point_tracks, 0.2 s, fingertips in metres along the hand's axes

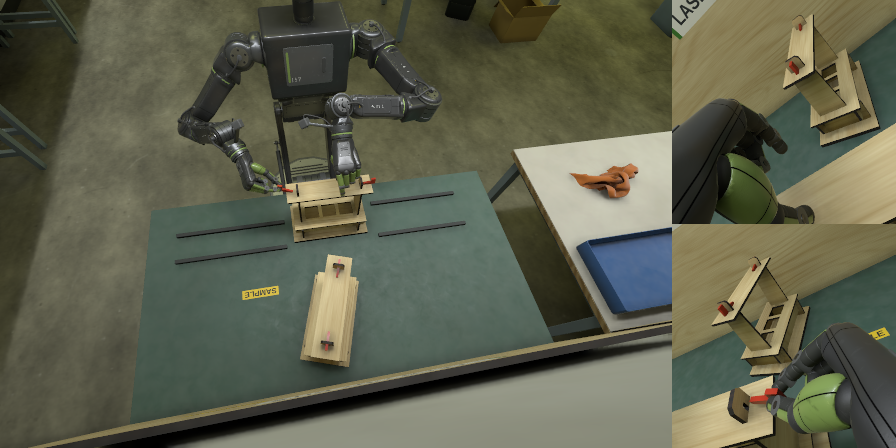R -178 -114 954, 87 34 36, -19 90 -40, 0, tips 15 40 125, 17 56 126, 7 45 62, -10 43 56, -22 42 51. L 14 -115 945, 1 66 75, -17 -74 65, 37, tips 15 -8 125, 15 -77 125, 6 -43 74, -9 -40 66, -22 -39 60. Base. Camera 1050, 4 -45 -89
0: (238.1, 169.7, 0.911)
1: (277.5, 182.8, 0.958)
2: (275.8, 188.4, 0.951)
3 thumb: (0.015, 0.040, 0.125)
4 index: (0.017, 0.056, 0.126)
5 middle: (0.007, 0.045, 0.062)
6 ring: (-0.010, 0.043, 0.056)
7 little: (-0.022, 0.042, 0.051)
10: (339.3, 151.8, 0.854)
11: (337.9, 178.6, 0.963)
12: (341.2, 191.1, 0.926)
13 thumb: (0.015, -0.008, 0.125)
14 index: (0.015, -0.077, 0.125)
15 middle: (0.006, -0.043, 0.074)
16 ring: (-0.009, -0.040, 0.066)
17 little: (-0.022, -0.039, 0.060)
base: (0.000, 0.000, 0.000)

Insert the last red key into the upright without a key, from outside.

0: (240.0, 169.6, 0.912)
1: (279.1, 183.0, 0.961)
2: (277.3, 188.6, 0.954)
3 thumb: (0.018, 0.053, 0.121)
4 index: (0.018, 0.042, 0.120)
7 little: (-0.021, 0.041, 0.051)
10: (339.3, 152.4, 0.862)
11: (337.9, 180.5, 0.966)
12: (340.4, 189.9, 0.939)
13 thumb: (0.015, -0.019, 0.125)
14 index: (0.015, -0.070, 0.125)
17 little: (-0.021, -0.039, 0.060)
